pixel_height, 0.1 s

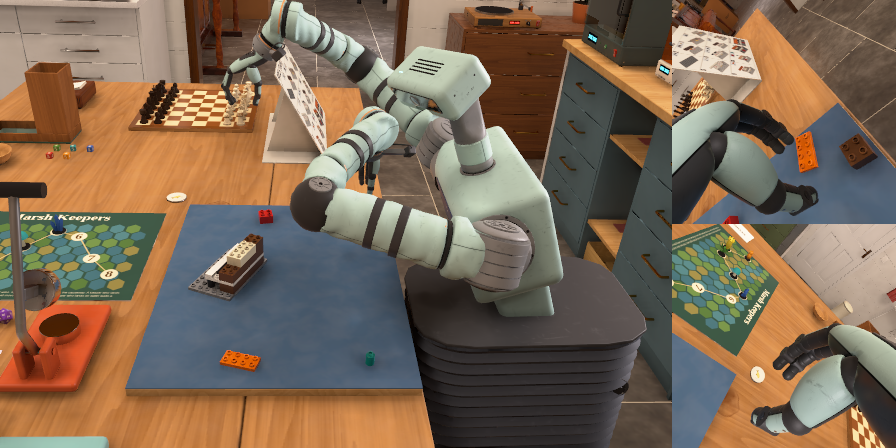R -191 466 1361, 1 100 0, -99 1 14, 39, tips 13 13 105, 21 65 105, 5 65 105. L 92 640 1301, -1 100 0, 15 0 -99, 44, tips 13 -11 104, 20 -67 105, 6 -67 105. Base. Camera 775, 2 50 87, 100 -3 0

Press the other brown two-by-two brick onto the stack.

R243099309500500500499t500499500i500500500 L380188116501516499501t500500500m500500500
